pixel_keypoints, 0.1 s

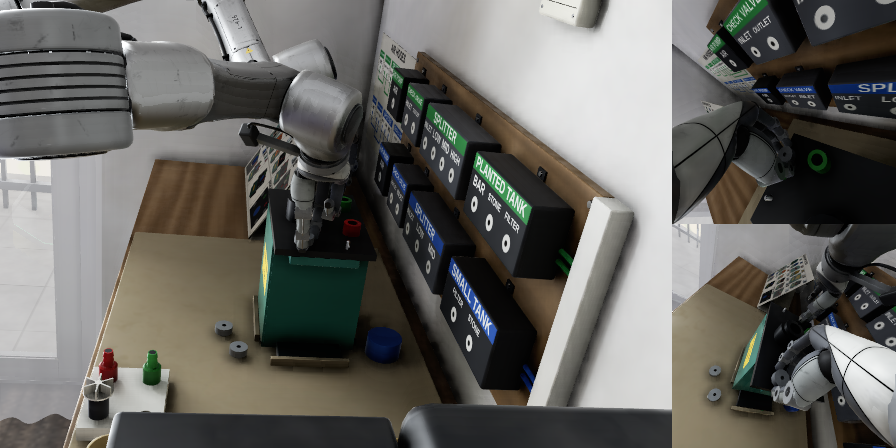R -43 16 945, -15 91 39, 15 -37 92, 23, tips 15 31 134, 26 70 135, 7 70 135, -11 44 72. L -7 -61 1127, -15 90 41, -47 30 -83, 20, tips 16 -33 133, 25 -69 135, 6 -70 135, -11 -44 67. Base. Camera 623, 14 -90 -40

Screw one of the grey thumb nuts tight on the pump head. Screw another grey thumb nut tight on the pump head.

R479395500464520510472510492t500506498i499496499m500497499r500500498 L506340501490445508501442493t500489497i500504499m500506498r500499497 B500500500
